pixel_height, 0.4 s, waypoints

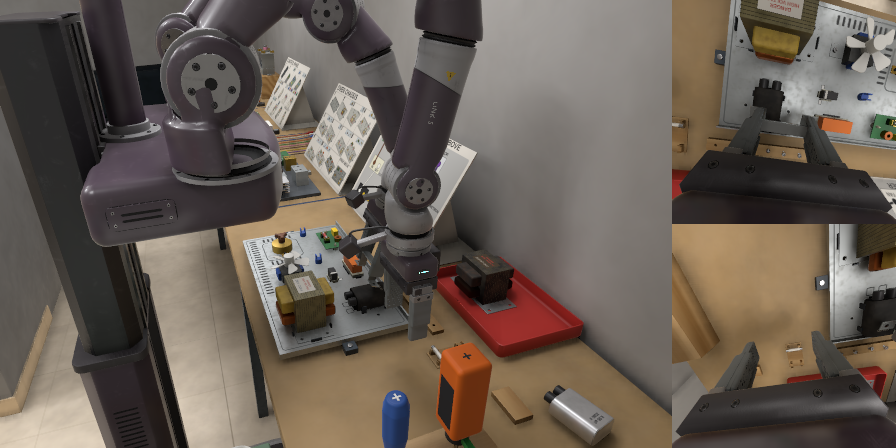R 96 463 598, 0 100 0, -31 0 95, 75. L 55 489 803, -31 95 -6, -30 -4 95, 56. Base. Camera 568, -1 45 89, 100 3 0

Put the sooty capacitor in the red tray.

R374274083501500500500 L331218108504499473491 B500500500
